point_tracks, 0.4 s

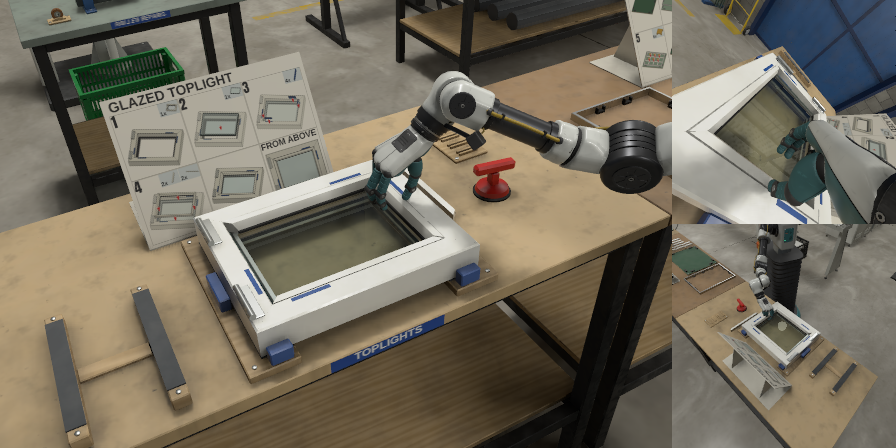R 107 -49 1219, -7 72 69, -88 27 -38, 39, tips 15 17 125, 23 71 126, 6 71 125, -10 41 62, -22 40 57. Base. Camera 1697, -6 -79 -61
0: (401.0, 145.9, 1.137)
1: (405.1, 193.2, 1.230)
2: (378.6, 201.3, 1.208)
3: (0.015, 0.017, 0.125)
4: (0.023, 0.071, 0.126)
5: (0.006, 0.071, 0.125)
6: (-0.010, 0.041, 0.062)
7: (-0.022, 0.040, 0.057)
base: (0.000, 0.000, 0.000)

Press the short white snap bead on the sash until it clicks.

0: (400.7, 155.6, 1.146)
1: (405.7, 200.8, 1.240)
2: (381.4, 209.2, 1.221)
3: (0.015, 0.022, 0.125)
6: (-0.010, 0.041, 0.065)
7: (-0.021, 0.039, 0.059)
